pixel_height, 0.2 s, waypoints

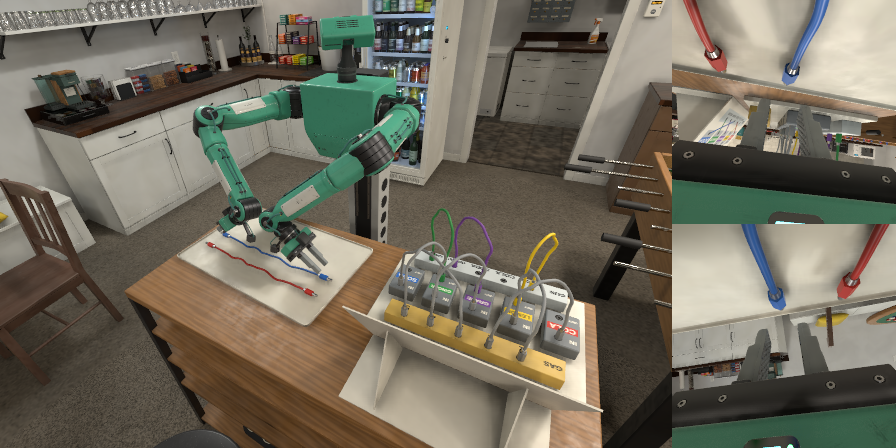R -459 718 1044, -65 61 45, -56 0 -83, 30. L -87 715 798, 68 61 -41, 51 0 86, 30. Base. Camera 775, -3 57 82, 100 5 0

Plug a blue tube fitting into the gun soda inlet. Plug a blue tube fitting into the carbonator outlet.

R224227050 L320266053500500500500 B500500500
